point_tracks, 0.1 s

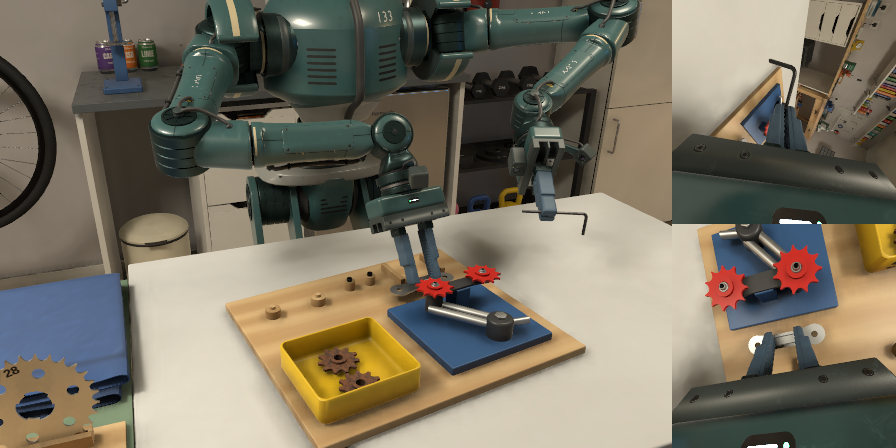R 128 73 879, 23 97 -5, -89 19 -41, 27. L 312 -20 882, -8 80 -59, -5 -59 -80, 3. Base. Camera 1271, -1 -91 -41
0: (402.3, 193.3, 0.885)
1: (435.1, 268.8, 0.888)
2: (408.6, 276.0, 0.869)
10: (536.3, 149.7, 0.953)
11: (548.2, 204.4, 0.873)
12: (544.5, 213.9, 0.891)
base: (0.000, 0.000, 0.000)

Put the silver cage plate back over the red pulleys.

0: (404.3, 176.3, 0.872)
1: (434.4, 253.7, 0.873)
2: (413.7, 259.0, 0.859)
10: (536.3, 149.6, 0.953)
11: (548.0, 204.8, 0.874)
12: (544.7, 213.2, 0.890)
